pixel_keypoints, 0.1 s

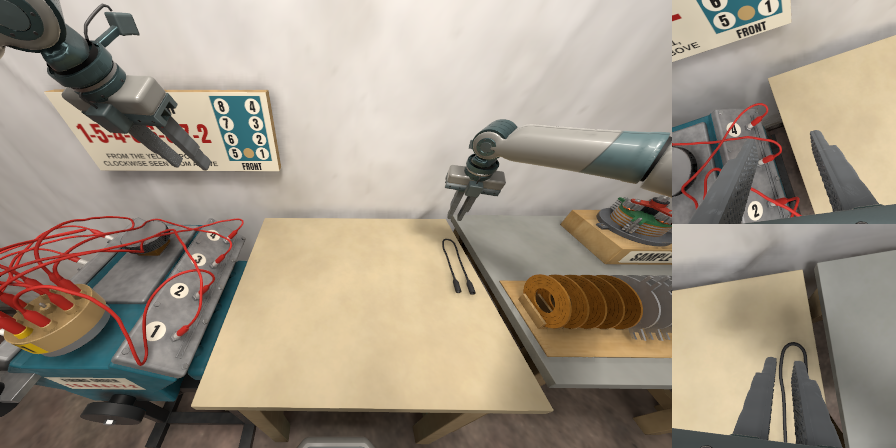R 373 -28 714, 7 62 78, 95 21 -25, 17. L -299 -129 465, 10 37 92, 98 13 -16, 56. Base. Head 0 40. Camera 571, 0 -76 -65

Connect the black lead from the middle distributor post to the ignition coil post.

R625460572606502546619506546 L300333500370407500337402500 B500500500 E500500
